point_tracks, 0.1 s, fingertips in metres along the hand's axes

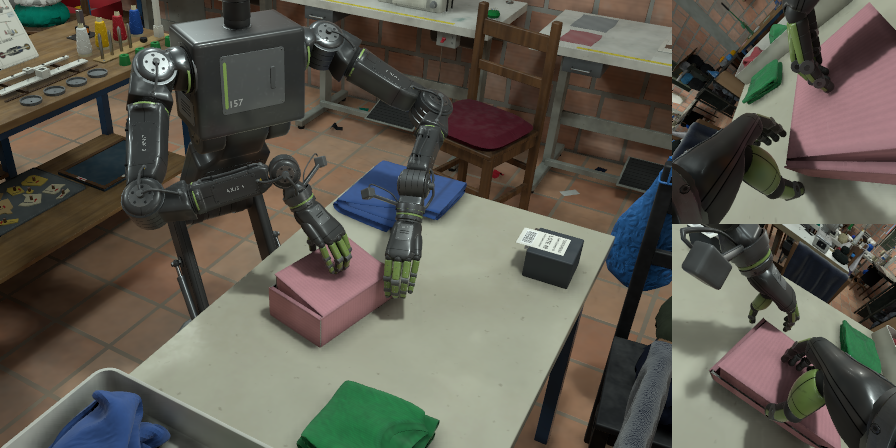R -18 68 1639, -1 74 68, 80 41 -44, 69, tips 15 5 125, 21 88 125, 5 91 125, -12 89 122, -28 90 109. L 131 129 1647, -1 89 46, 25 -44 86, 75, tips 15 -2 124, 21 -91 125, 4 -92 125, -13 -92 122, -27 -93 108. Base. Camera 1059, 2 -84 -54
0: (327.2, 213.5, 1.558)
1: (311.2, 245.2, 1.659)
2: (343.1, 262.4, 1.620)
3 thumb: (0.015, 0.005, 0.125)
4 index: (0.021, 0.088, 0.125)
5 middle: (0.005, 0.091, 0.125)
6 ring: (-0.012, 0.089, 0.122)
7 little: (-0.028, 0.090, 0.109)
10: (396.3, 233.5, 1.592)
11: (397.3, 270.3, 1.688)
12: (389.6, 291.8, 1.607)
13 thumb: (0.015, -0.002, 0.124)
14 index: (0.021, -0.091, 0.125)
15 middle: (0.004, -0.092, 0.125)
16 ring: (-0.013, -0.092, 0.122)
17 little: (-0.027, -0.093, 0.108)
base: (0.000, 0.000, 0.000)

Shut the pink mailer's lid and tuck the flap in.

0: (325.9, 216.0, 1.565)
1: (308.5, 246.1, 1.665)
2: (339.6, 264.3, 1.629)
3 thumb: (0.015, 0.006, 0.125)
4 index: (0.021, 0.087, 0.125)
5 middle: (0.004, 0.089, 0.126)
6 ring: (-0.012, 0.089, 0.121)
10: (396.2, 233.5, 1.592)
11: (397.2, 270.3, 1.688)
12: (389.6, 291.7, 1.607)
13 thumb: (0.015, -0.002, 0.125)
17 little: (-0.028, -0.094, 0.108)
